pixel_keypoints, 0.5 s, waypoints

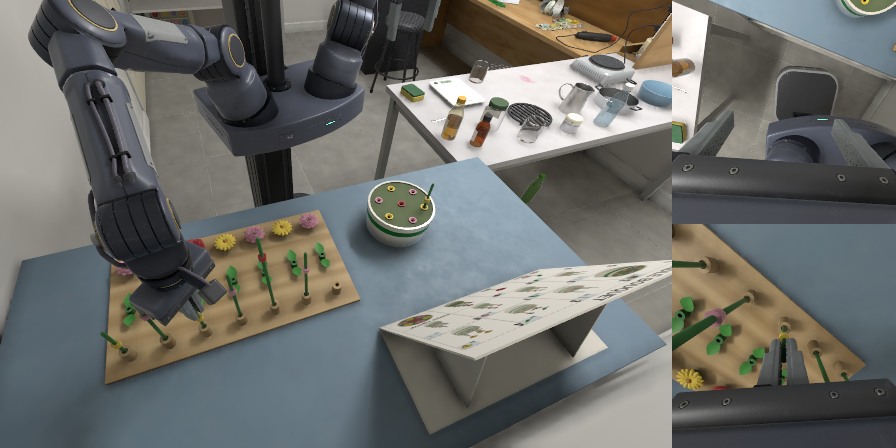R -240 145 551, -6 64 77, -41 69 -60, 5. L 175 -455 763, -6 64 77, -81 42 -41, 110. Camera 632, 6 -64 -76

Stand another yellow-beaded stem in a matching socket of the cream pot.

R329506431359569441351584445 L587126500553216500592202500
